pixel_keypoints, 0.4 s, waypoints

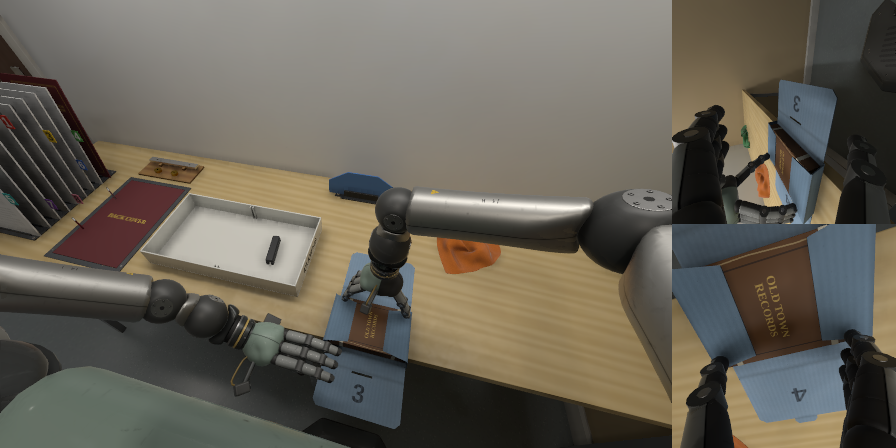R 100 189 699, 1 66 75, -91 -31 28, 126, tips 0 -75 145, 23 75 146, 0 74 147, -23 74 147. L -43 286 571, 86 49 17, -43 48 77, 126, tips 0 83 141, 23 -74 147, 0 -74 146, -23 -74 147. Base. Camera 698, 0 -66 -75

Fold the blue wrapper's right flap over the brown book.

R545577504566631506513598502t500502500i500497501m500500501r500500500 L428691523467731523495723529t500493503i500501500m500500500r500500500 B500500500
